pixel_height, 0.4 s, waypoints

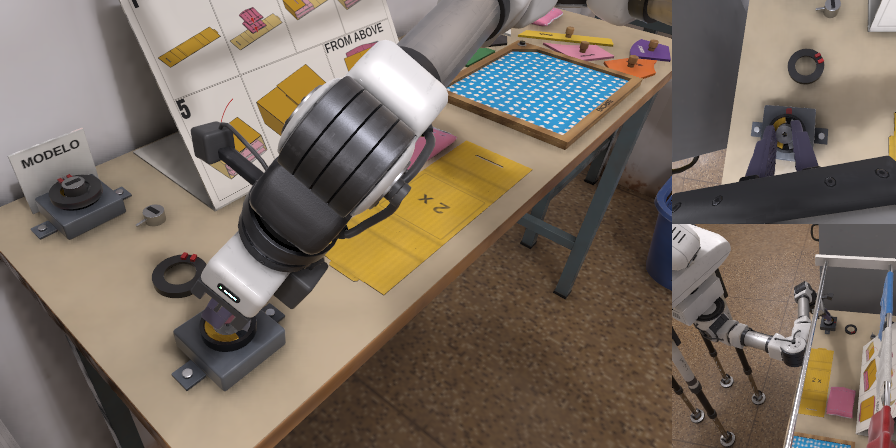R -89 367 325, -45 87 22, 44 0 90, 19. Camera 430, 2 64 77, 100 -2 0

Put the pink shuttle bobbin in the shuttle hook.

R226308053500501500481
